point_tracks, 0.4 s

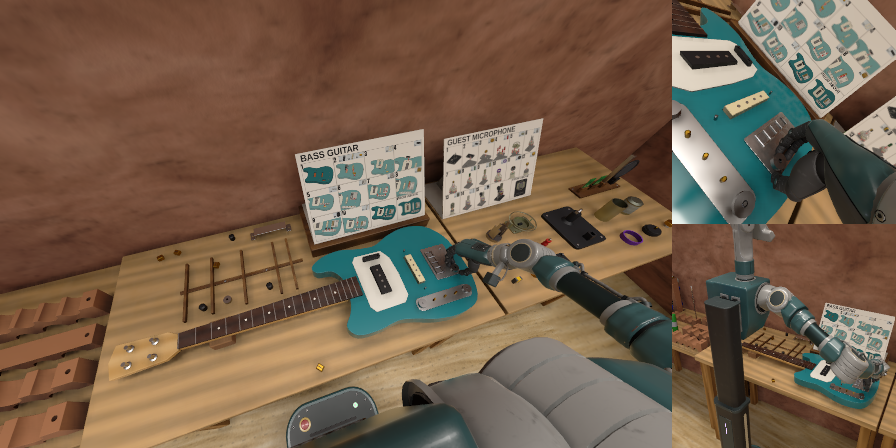R 372 132 769, 1 61 80, -58 -65 50, 25, tips 15 27 124, 25 67 125, 6 67 125, -10 41 58, -22 41 53. Base. Head -17 53. Camera 771, 0 -60 -80
0: (472.6, 245.2, 0.674)
1: (461.8, 271.4, 0.758)
2: (450.0, 260.7, 0.780)
3: (0.015, 0.027, 0.124)
4: (0.025, 0.067, 0.125)
5: (0.006, 0.067, 0.125)
6: (-0.010, 0.041, 0.058)
7: (-0.022, 0.041, 0.053)
base: (0.000, 0.000, 0.000)
head: (-0.301, 0.921)

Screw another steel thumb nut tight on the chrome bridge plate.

0: (471.9, 245.9, 0.673)
1: (462.2, 267.9, 0.766)
2: (447.4, 264.9, 0.772)
4: (0.025, 0.065, 0.125)
5: (0.006, 0.066, 0.125)
head: (-0.303, 0.921)
